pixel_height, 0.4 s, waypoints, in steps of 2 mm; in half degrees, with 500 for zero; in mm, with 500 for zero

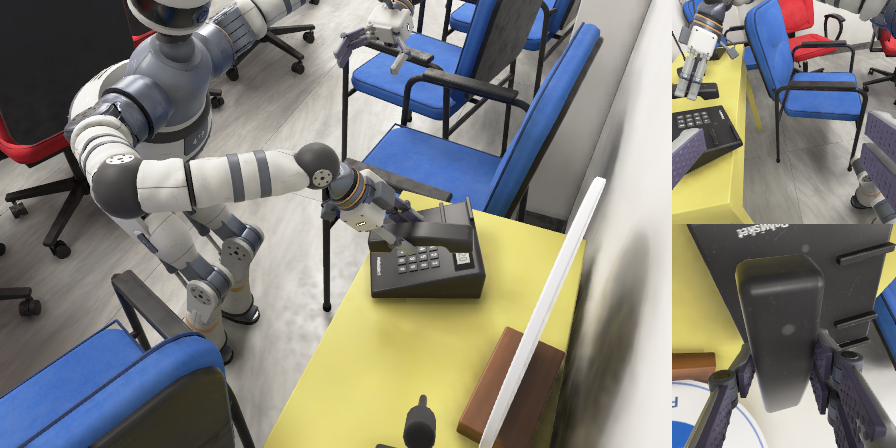R 109 694 671, 64 76 12, 13 -27 96, 43. L 47 583 1042, -48 36 -80, -84 10 54, 120. Camera 1552, -1 71 71, 100 2 0

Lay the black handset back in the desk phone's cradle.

R405204423498486490487 L364065485500500500500
